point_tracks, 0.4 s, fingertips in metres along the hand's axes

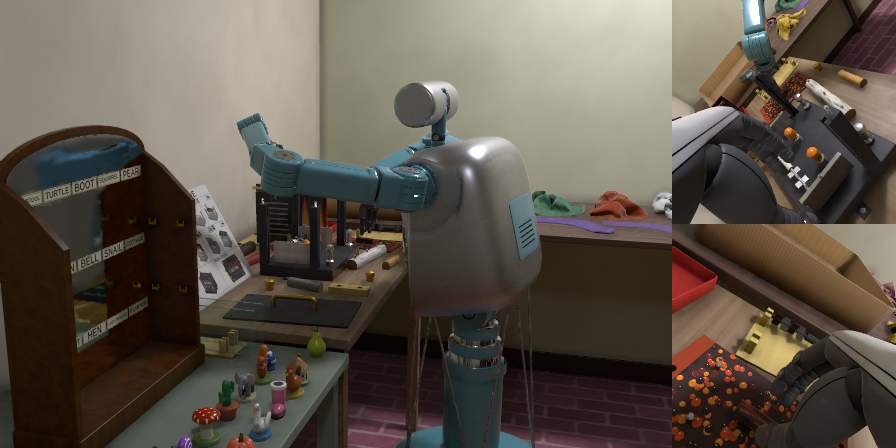R 99 20 2613, -16 95 29, 43 -19 88, 30, tips 15 25 125, 24 69 126, 7 70 125. L -157 -80 2147, 0 98 21, -49 18 -85, 52, tips 15 -14 124, 24 -80 125, 7 -80 125. Base. Camera 644, 0 -98 -22
0: (370.1, 195.4, 2.578)
1: (361.1, 230.4, 2.591)
2: (366.9, 227.5, 2.635)
3 thumb: (0.015, 0.025, 0.125)
4 index: (0.024, 0.069, 0.126)
5 middle: (0.007, 0.070, 0.125)
10: (278.4, 151.9, 2.122)
11: (271.9, 196.5, 2.117)
12: (285.9, 192.6, 2.178)
13 thumb: (0.015, -0.014, 0.124)
14 index: (0.024, -0.080, 0.125)
15 middle: (0.007, -0.080, 0.125)
base: (0.000, 0.000, 0.000)

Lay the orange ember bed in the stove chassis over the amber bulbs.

0: (370.0, 200.7, 2.582)
1: (361.6, 235.4, 2.598)
2: (366.3, 233.0, 2.634)
3 thumb: (0.015, 0.029, 0.125)
4 index: (0.024, 0.065, 0.126)
5 middle: (0.007, 0.064, 0.125)
10: (278.4, 152.0, 2.122)
11: (271.9, 196.6, 2.117)
12: (286.0, 192.6, 2.178)
13 thumb: (0.015, -0.013, 0.124)
14 index: (0.024, -0.081, 0.125)
